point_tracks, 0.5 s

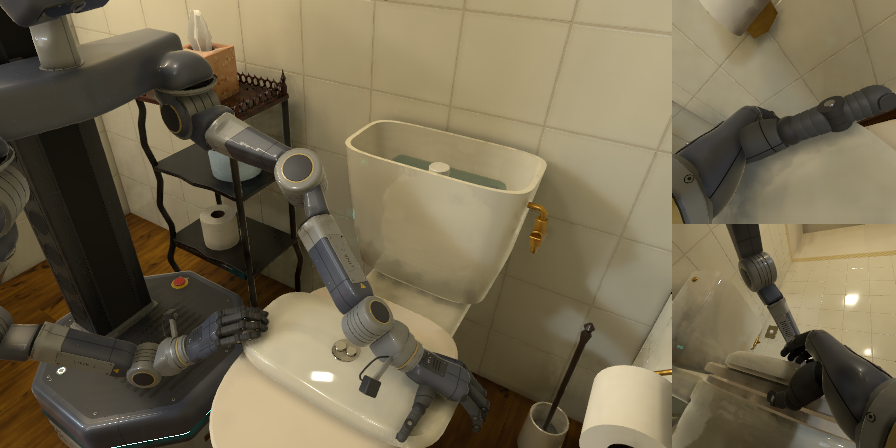R -157 209 954, 95 8 30, 27 -71 -65, 60, tips 15 10 124, 21 84 126, 4 84 125, -12 85 122, -28 87 109. L 205 341 828, 27 84 46, -89 4 45, 68, tips 122 -1 31, 21 -86 126, 4 -83 125, -13 -81 121, -28 -85 109. Camera 736, 0 -82 -58
0: (195.3, 326.3, 0.917)
1: (254.2, 337.7, 0.980)
2: (260.5, 315.3, 0.928)
3: (0.015, 0.010, 0.124)
4: (0.021, 0.084, 0.126)
5: (0.004, 0.084, 0.125)
6: (-0.012, 0.085, 0.122)
7: (-0.028, 0.087, 0.109)
10: (440.5, 370.3, 0.773)
11: (427.5, 414.7, 0.848)
12: (478.2, 422.0, 0.808)
13: (0.122, -0.001, 0.031)
14: (0.021, -0.086, 0.126)
15: (0.004, -0.083, 0.125)
16: (-0.013, -0.081, 0.121)
17: (-0.028, -0.085, 0.109)

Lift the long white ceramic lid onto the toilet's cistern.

0: (195.1, 325.8, 0.916)
1: (254.7, 335.1, 0.973)
2: (259.6, 317.3, 0.931)
3: (0.015, 0.018, 0.124)
4: (0.021, 0.075, 0.126)
5: (0.004, 0.075, 0.125)
6: (-0.012, 0.076, 0.122)
7: (-0.027, 0.077, 0.109)
10: (440.5, 370.3, 0.773)
11: (427.7, 414.7, 0.848)
12: (478.1, 422.0, 0.808)
13: (0.122, 0.000, 0.031)
